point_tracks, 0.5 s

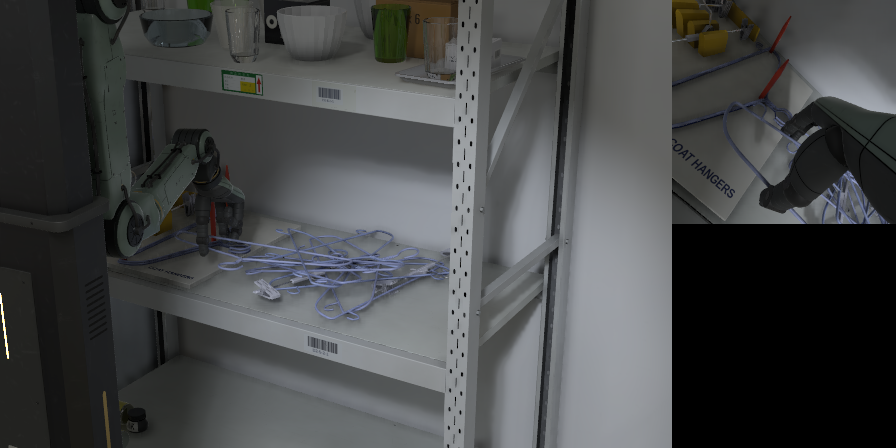R -256 38 2282, -1 97 26, 40 -23 89, 90, tips 20 5 149, 30 113 153, 8 113 150, -13 52 68. Base. Camera 901, -1 -94 -35
0: (214.9, 186.0, 2.251)
1: (202.6, 247.0, 2.233)
2: (228.2, 234.5, 2.330)
3: (0.020, 0.005, 0.149)
4: (0.030, 0.113, 0.153)
5: (0.008, 0.113, 0.150)
6: (-0.013, 0.052, 0.068)
base: (0.000, 0.000, 0.000)

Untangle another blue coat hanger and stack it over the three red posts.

0: (196.7, 186.1, 2.268)
1: (186.8, 245.9, 2.260)
2: (210.7, 234.1, 2.342)
3: (0.019, 0.025, 0.148)
4: (0.030, 0.109, 0.154)
5: (0.008, 0.097, 0.149)
